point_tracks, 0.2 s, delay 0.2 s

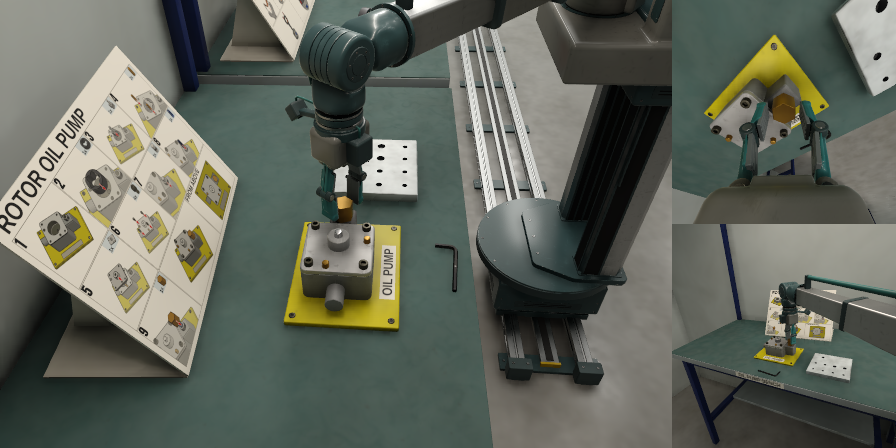R 10 -34 823, 4 75 66, 70 -49 52, 40. Base. Camera 1477, -3 -74 -67
0: (338.9, 131.6, 0.744)
1: (327.3, 210.0, 0.808)
2: (355.3, 191.2, 0.839)
base: (0.000, 0.000, 0.000)

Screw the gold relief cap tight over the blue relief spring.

0: (339.0, 131.6, 0.744)
1: (337.0, 203.5, 0.818)
2: (346.4, 197.2, 0.828)
